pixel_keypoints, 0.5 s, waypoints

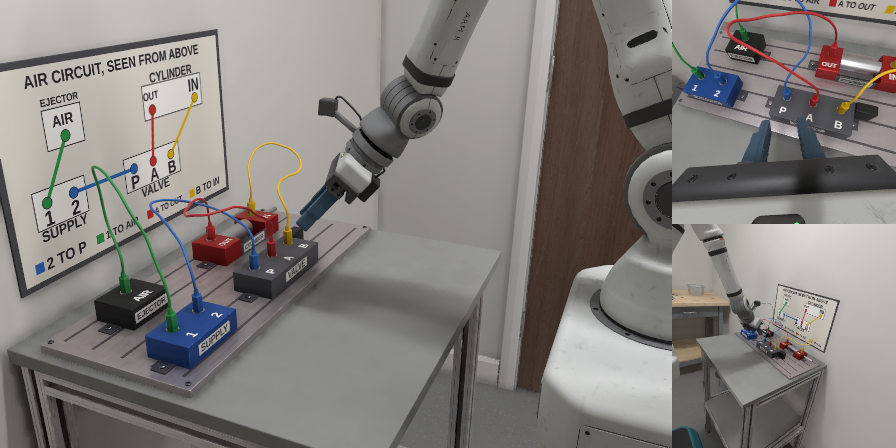R -42 -12 991, -66 68 33, 8 -37 93, 32. Base. Camera 495, -1 -93 -37

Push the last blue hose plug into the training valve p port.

R556320432497422433500407436 B500500500
